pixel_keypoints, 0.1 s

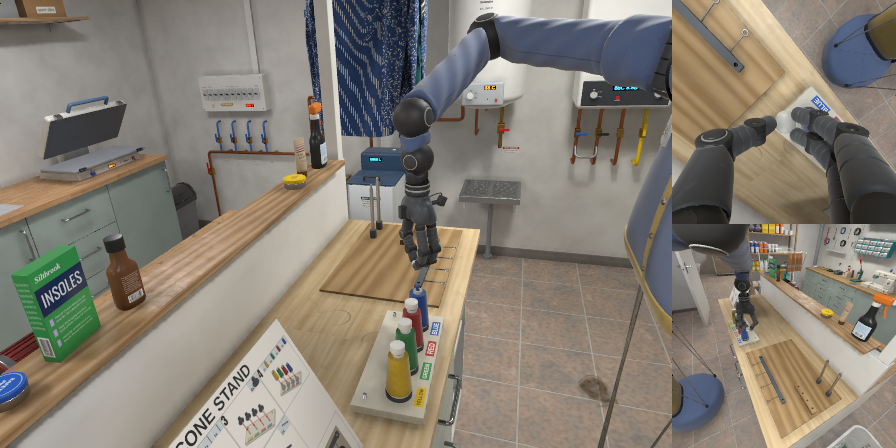R 209 87 1192, 7 91 40, 38 35 -86, 17, tips 0 -21 176, 15 18 178, -15 19 178. Base. Camera 1600, -7 -92 -39

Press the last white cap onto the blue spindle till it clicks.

R579494457576558453582564463t500511496i500493498m500492497 B500500500
